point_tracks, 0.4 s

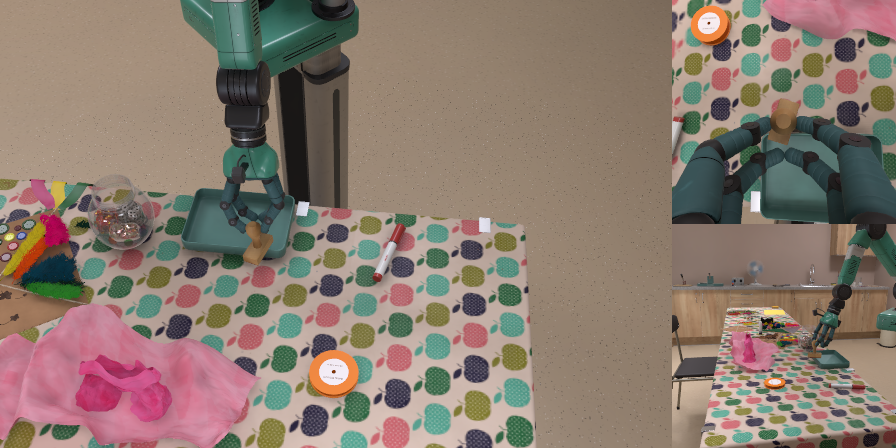R -142 -5 1293, 3 89 46, -99 -3 11, 21, tips 18 -19 146, 18 19 146, -18 8 143, -18 -8 143. Camera 1099, -1 -64 -77
0: (249.5, 157.2, 1.238)
1: (266.4, 220.4, 1.290)
2: (243.5, 219.8, 1.295)
3: (0.018, -0.019, 0.146)
4: (0.018, 0.019, 0.146)
5: (-0.018, 0.008, 0.143)
6: (-0.018, -0.008, 0.143)

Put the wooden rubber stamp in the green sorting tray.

0: (268.9, 144.7, 1.295)
1: (274.5, 205.6, 1.351)
2: (260.5, 203.7, 1.354)
3: (0.018, -0.010, 0.143)
4: (0.018, 0.006, 0.141)
5: (-0.018, 0.006, 0.142)
6: (-0.018, -0.006, 0.142)
